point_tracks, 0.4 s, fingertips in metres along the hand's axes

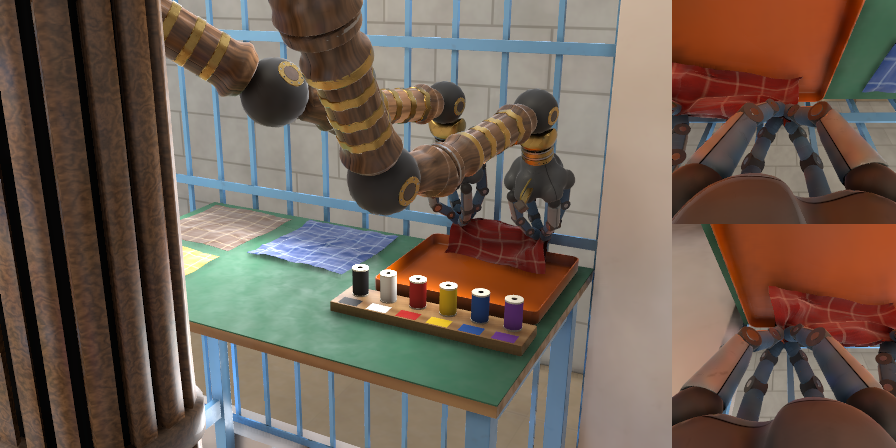R 421 10 1585, 20 77 61, -28 -55 79, 5, tips 0 -12 180, 12 0 180, 0 13 181, -13 0 181. L 270 -20 1671, 21 77 61, -94 33 -9, 5, tips 0 10 178, 11 3 180, 2 -14 178, -11 -2 179. Base. Camera 618, -2 -94 -33
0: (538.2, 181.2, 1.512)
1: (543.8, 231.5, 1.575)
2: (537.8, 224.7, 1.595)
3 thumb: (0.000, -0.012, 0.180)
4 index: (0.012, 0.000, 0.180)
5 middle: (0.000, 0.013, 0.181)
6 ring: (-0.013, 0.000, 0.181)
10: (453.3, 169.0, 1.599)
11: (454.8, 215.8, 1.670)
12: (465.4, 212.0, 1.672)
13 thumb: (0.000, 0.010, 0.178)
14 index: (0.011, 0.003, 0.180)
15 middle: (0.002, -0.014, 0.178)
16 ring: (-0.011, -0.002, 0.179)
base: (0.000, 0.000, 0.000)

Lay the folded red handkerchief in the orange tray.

0: (533.9, 192.1, 1.500)
1: (539.6, 241.0, 1.566)
2: (534.8, 235.3, 1.582)
3 thumb: (0.000, 0.017, 0.161)
4 index: (-0.027, 0.000, 0.150)
5 middle: (0.000, -0.029, 0.150)
6 ring: (0.027, 0.000, 0.150)
10: (449.0, 179.7, 1.587)
11: (451.8, 225.3, 1.661)
12: (460.4, 222.1, 1.662)
13 thumb: (0.000, -0.014, 0.161)
14 index: (-0.026, 0.000, 0.150)
15 middle: (0.000, 0.020, 0.153)
16 ring: (0.026, 0.000, 0.151)
